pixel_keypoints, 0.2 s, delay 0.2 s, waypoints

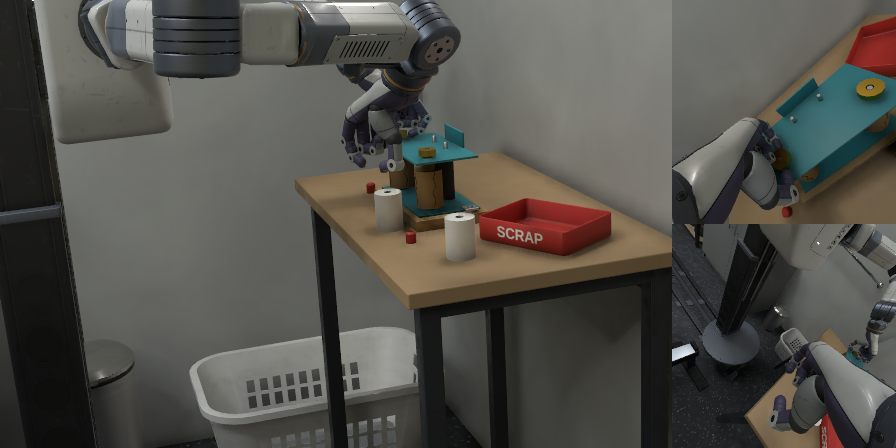R 52 -71 1526, 8 96 28, -60 -18 78, 21, tips 16 21 107, 17 72 107, 6 44 74, -10 40 66, -21 39 59. L 115 -151 2014, 6 96 28, -98 11 -14, 19, tips 17 -23 106, 17 -71 107, 6 -44 73, -10 -40 65, -22 -40 57. Base. Camera 540, -8 -96 -28

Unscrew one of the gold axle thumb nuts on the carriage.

R531294500547426499527418501t500499500i500500500m500500500r500500500l500500499 L558277500551374506574375494t500500500i500500500m500500501r500500500l500499501 B500500500
